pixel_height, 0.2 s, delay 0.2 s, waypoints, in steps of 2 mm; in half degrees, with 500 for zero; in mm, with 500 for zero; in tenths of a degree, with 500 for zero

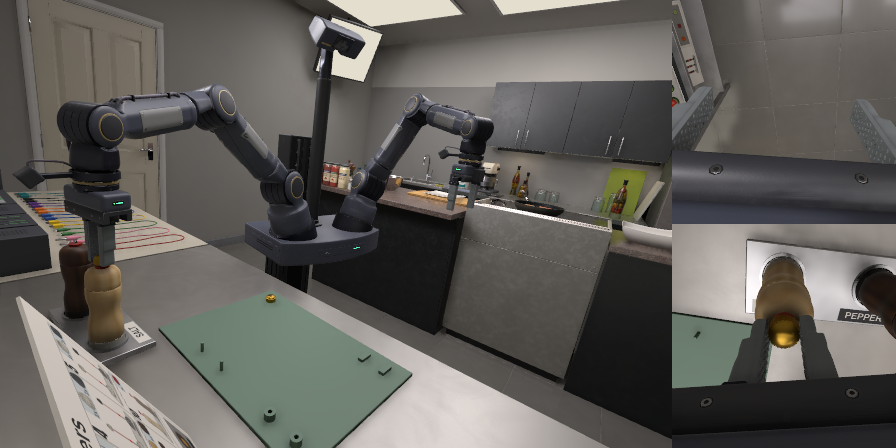R -389 244 551, -1 100 1, -90 -1 45, 24. L 399 152 990, 0 100 0, 75 0 66, 110. Base. Camera 1291, 3 25 97, 99 -11 0

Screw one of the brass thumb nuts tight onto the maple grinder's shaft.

R100258520500546500491 L460204570500500500500 B500500500
